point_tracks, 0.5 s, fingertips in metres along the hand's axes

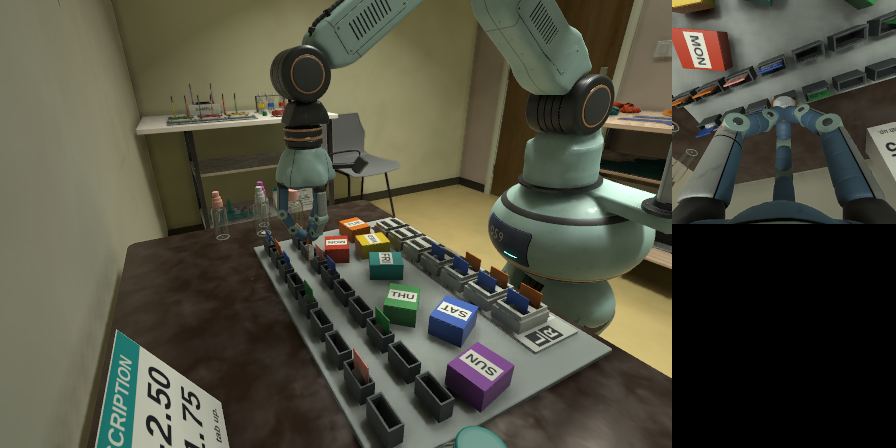R -47 15 592, 2 92 39, -40 37 -84, 0, tips 0 -7 146, 6 3 146, -9 5 145. Base. Camera 376, -3 -92 -40
0: (304.1, 163.3, 0.545)
1: (310.9, 229.2, 0.601)
2: (305.5, 233.6, 0.584)
3 thumb: (0.000, -0.007, 0.146)
4 index: (0.006, 0.003, 0.146)
5 middle: (-0.009, 0.005, 0.145)
base: (0.000, 0.000, 0.000)

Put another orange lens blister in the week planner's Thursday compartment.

0: (356.4, 157.0, 0.561)
1: (361.9, 223.0, 0.611)
2: (351.2, 224.3, 0.607)
3 thumb: (0.000, 0.002, 0.141)
4 index: (-0.005, -0.003, 0.138)
5 middle: (0.003, -0.002, 0.138)
